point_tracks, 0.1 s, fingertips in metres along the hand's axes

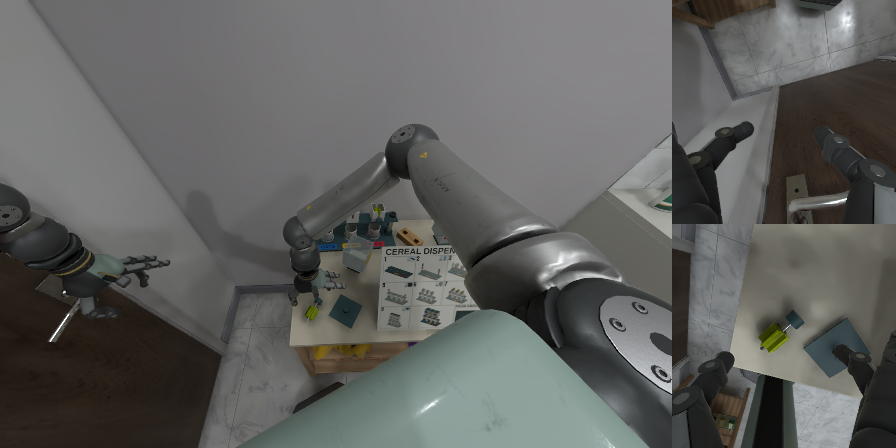R -77 230 729, 0 66 75, 91 -32 28, 101, tips 0 -61 145, 23 101 131, 0 59 147, -23 103 129. L -512 179 552, 0 67 75, -30 71 -64, 60, tips 0 40 145, 23 -103 129, 0 -38 147, -23 -102 129. Base. Head -25 48. Camera 809, 0 -67 -75
0: (308.0, 276.0, 0.638)
1: (293.6, 301.5, 0.712)
2: (328.5, 286.2, 0.746)
3 thumb: (0.000, -0.061, 0.145)
4 index: (0.023, 0.101, 0.131)
5 middle: (0.000, 0.059, 0.147)
6 ring: (-0.023, 0.103, 0.129)
10: (87.8, 271.1, 0.463)
11: (112.3, 311.4, 0.527)
12: (141.5, 281.5, 0.578)
13 thumb: (0.000, 0.040, 0.145)
14 index: (0.023, -0.103, 0.129)
15 middle: (0.000, -0.038, 0.147)
16 ring: (-0.023, -0.102, 0.129)
base: (0.000, 0.000, 0.000)
head: (-0.433, 0.839)

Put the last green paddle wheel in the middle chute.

0: (307.9, 281.9, 0.649)
1: (296.3, 311.3, 0.712)
2: (325.2, 287.0, 0.767)
3 thumb: (0.000, -0.060, 0.145)
4 index: (0.023, 0.103, 0.129)
10: (88.1, 270.9, 0.463)
11: (112.3, 311.4, 0.527)
12: (141.8, 281.2, 0.578)
14 index: (0.023, -0.102, 0.130)
15 middle: (0.000, -0.039, 0.147)
head: (-0.431, 0.839)
